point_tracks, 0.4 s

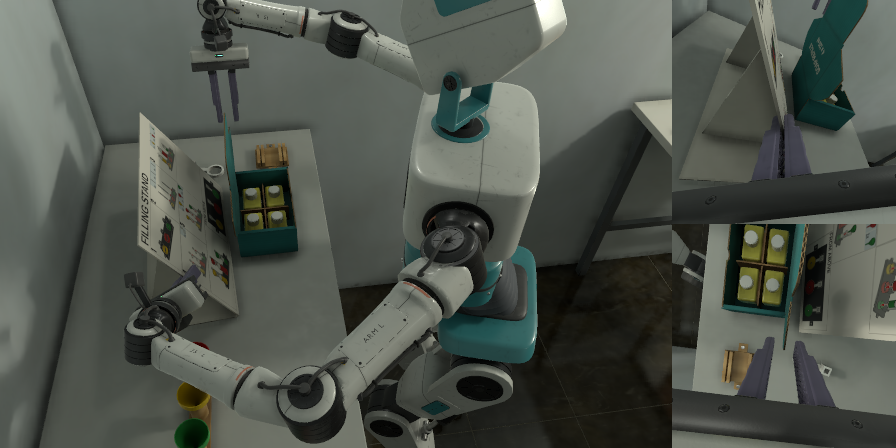R -261 -261 1417, 3 85 52, -99 9 -9, 26. L -288 100 1170, 5 -33 94, 85 -48 -22, 3. Base. Camera 1041, 0 -70 -71
0: (220.4, 65.5, 1.354)
1: (236.8, 114.0, 1.419)
2: (217.4, 115.5, 1.415)
10: (171.6, 300.5, 1.057)
11: (195.2, 270.2, 1.168)
12: (186.0, 275.6, 1.173)
base: (0.000, 0.000, 0.000)

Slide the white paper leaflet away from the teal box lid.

10: (151.4, 322.3, 1.024)
11: (180.6, 290.1, 1.134)
12: (172.2, 294.3, 1.139)
